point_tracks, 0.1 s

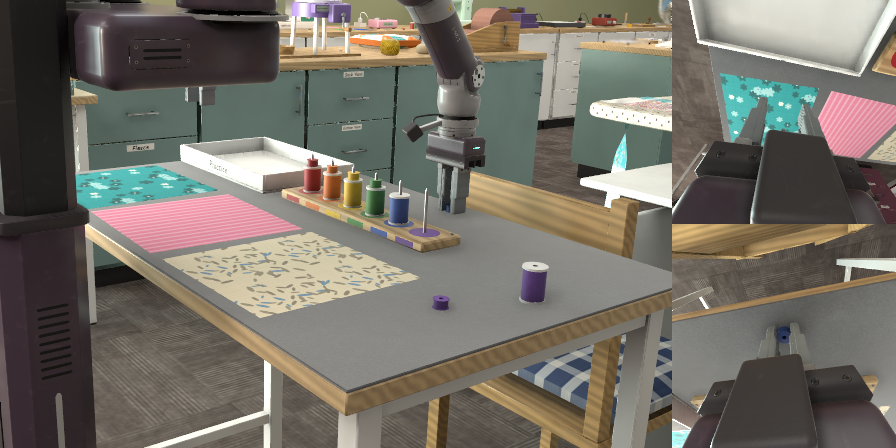R 200 -33 1466, -3 96 27, 59 23 -77, 19. L -257 -240 1606, -3 96 28, 59 24 -77, 46. Base. Camera 378, 3 -96 -28
0: (455.5, 134.9, 1.433)
1: (443.2, 201.3, 1.481)
2: (459.0, 206.2, 1.451)
10: (198.1, 31.0, 1.573)
11: (207.6, 98.1, 1.581)
12: (191.1, 93.8, 1.631)
base: (0.000, 0.000, 0.000)

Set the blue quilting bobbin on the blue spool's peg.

0: (455.4, 133.7, 1.433)
1: (443.5, 200.3, 1.480)
2: (458.3, 204.9, 1.451)
10: (198.2, 31.0, 1.573)
11: (207.6, 98.1, 1.581)
12: (191.1, 93.8, 1.631)
